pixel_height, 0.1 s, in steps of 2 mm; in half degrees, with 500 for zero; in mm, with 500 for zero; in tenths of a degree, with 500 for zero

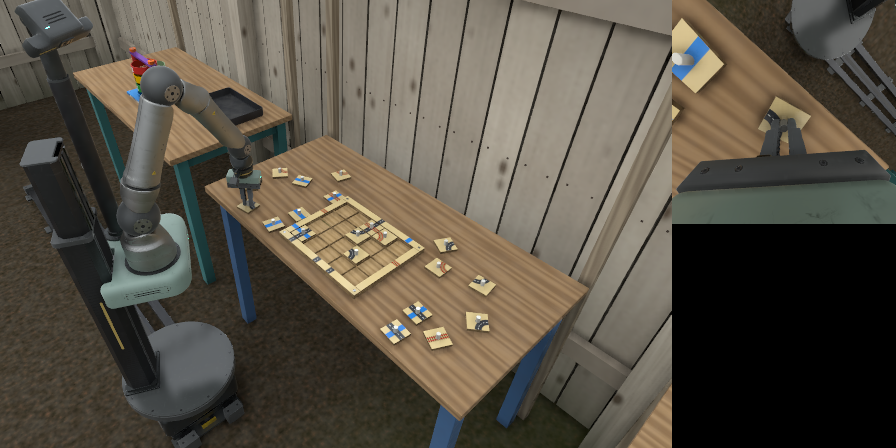R -312 1002 1323, 0 100 1, -100 0 7, 10. Base. Camera 1809, 0 64 77, 100 0 0

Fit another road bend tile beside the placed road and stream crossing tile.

R246198410500501500490 B500500500
